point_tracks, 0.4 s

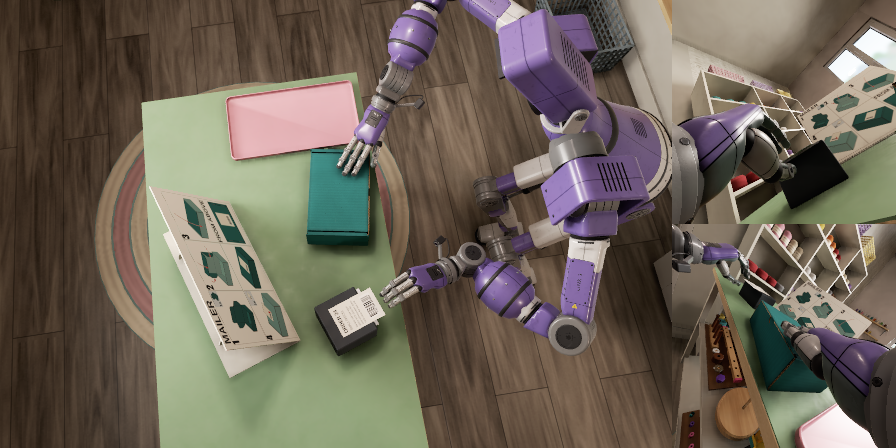R 80 -179 1783, -17 62 76, -50 61 -61, 29, tips 57 104 74, 27 144 97, 4 150 106, -17 145 97. L 127 170 1601, -79 56 24, 38 15 91, 25, tips 15 -26 125, 21 -67 125, 4 -67 125, -13 -67 122. Base. Camera 2435, -2 -36 -93
0: (374.9, 122.9, 1.692)
1: (369.3, 151.0, 1.798)
2: (360.8, 161.1, 1.769)
3: (0.057, 0.104, 0.074)
4: (0.027, 0.144, 0.097)
5: (0.004, 0.150, 0.106)
6: (-0.017, 0.145, 0.097)
10: (429.3, 266.8, 1.572)
11: (390.8, 294.5, 1.622)
12: (385.0, 293.6, 1.580)
13: (0.015, -0.026, 0.125)
14: (0.021, -0.067, 0.125)
15: (0.004, -0.067, 0.125)
16: (-0.013, -0.067, 0.122)
base: (0.000, 0.000, 0.000)

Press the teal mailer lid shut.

0: (374.5, 123.4, 1.699)
1: (369.1, 151.5, 1.805)
2: (360.8, 161.6, 1.775)
3: (0.056, 0.104, 0.074)
5: (0.004, 0.153, 0.101)
10: (429.3, 266.7, 1.572)
11: (390.8, 294.3, 1.622)
12: (385.0, 293.4, 1.581)
16: (-0.013, -0.068, 0.122)
